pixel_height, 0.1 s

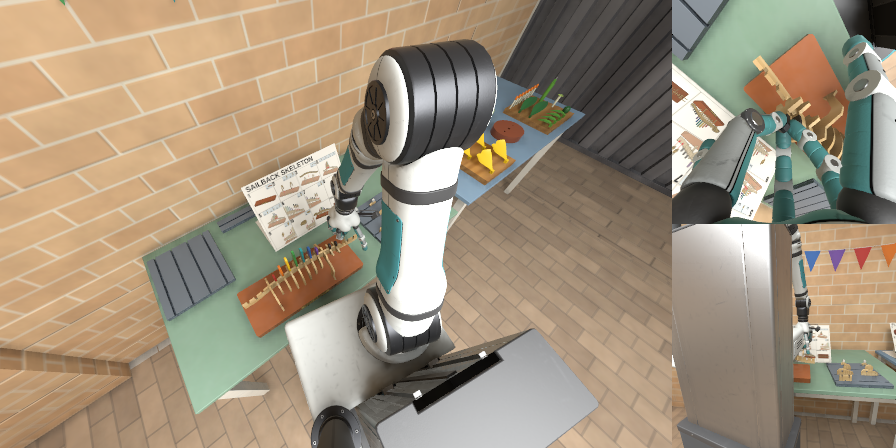R 25 726 454, -1 100 3, -83 1 -56, 3, tips 0 -9 146, 89 -29 145, 6 8 147, -7 8 147, -90 -29 145. Base. Camera 913, 0 83 56, 100 0 0

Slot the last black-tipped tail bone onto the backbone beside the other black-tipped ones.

R341233182500498501497t500513492i501500499m490486489r506491494l500500500
